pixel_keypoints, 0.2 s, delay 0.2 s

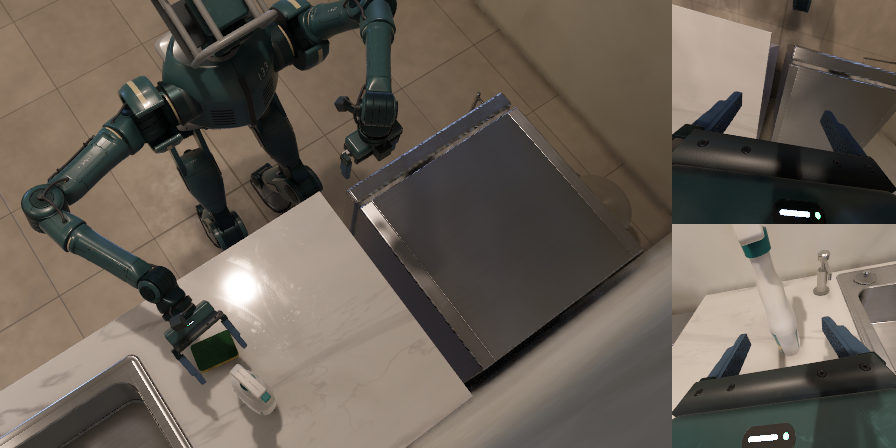R -241 287 1434, 60 78 18, -73 62 -27, 100. L 70 -140 1466, -4 35 93, 82 -53 24, 110. Camera 2502, 4 -35 -93

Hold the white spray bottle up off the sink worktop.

R369661519426696518383753520 L537362500
